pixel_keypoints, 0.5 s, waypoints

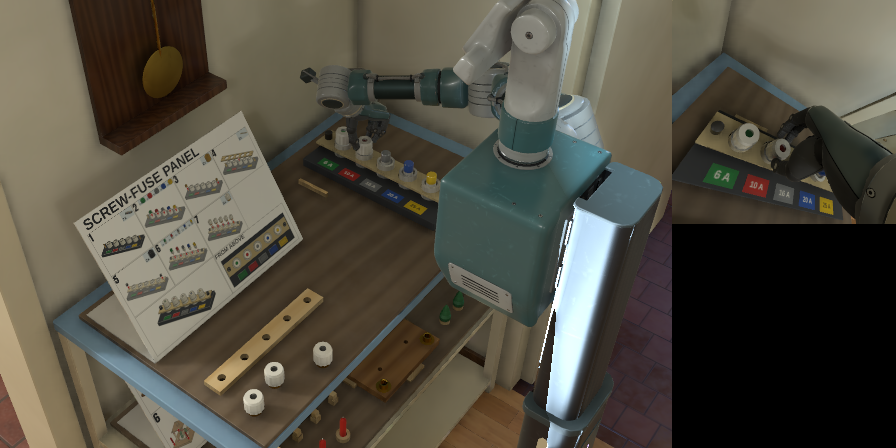R 62 -187 2006, 0 74 68, 72 -47 51, 32, tips 14 23 125, 24 70 126, 5 70 126, -10 43 56, -22 41 51. Base. Camera 1309, 0 -74 -67

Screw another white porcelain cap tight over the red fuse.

R529304499532384495523360503t501496500i500505500m501506500r500498508l500497504 B500500500
